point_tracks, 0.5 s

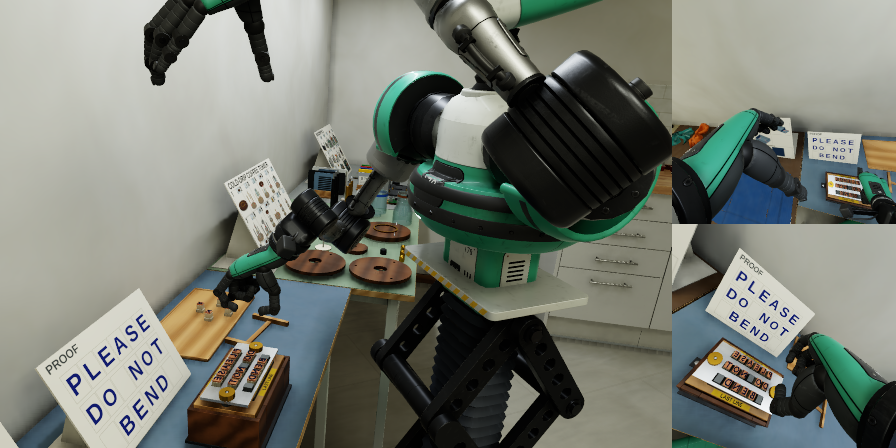R -154 159 878, -7 95 31, -98 -12 15, 22, tips 16 21 106, 17 73 108, 6 44 74, -9 41 66, -21 39 59. L -135 -172 556, -17 78 60, 94 -5 34, 96, tips 15 12 123, 21 -106 124, 4 -106 125, -13 -107 122, -28 -104 102. Base. Camera 611, 6 -95 -31
0: (248.4, 249.7, 0.842)
1: (258.8, 315.3, 0.875)
2: (235.8, 311.8, 0.881)
3: (0.016, 0.021, 0.106)
4: (0.017, 0.073, 0.108)
5: (0.006, 0.044, 0.074)
6: (-0.009, 0.041, 0.066)
7: (-0.021, 0.039, 0.059)
10: (216.6, -52.0, 0.484)
11: (264.9, 70.7, 0.576)
12: (158.0, 65.2, 0.537)
13: (0.015, 0.012, 0.123)
14: (0.021, -0.106, 0.124)
15: (0.004, -0.106, 0.125)
16: (-0.013, -0.107, 0.122)
17: (-0.028, -0.104, 0.102)
base: (0.000, 0.000, 0.000)

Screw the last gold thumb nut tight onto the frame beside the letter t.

done
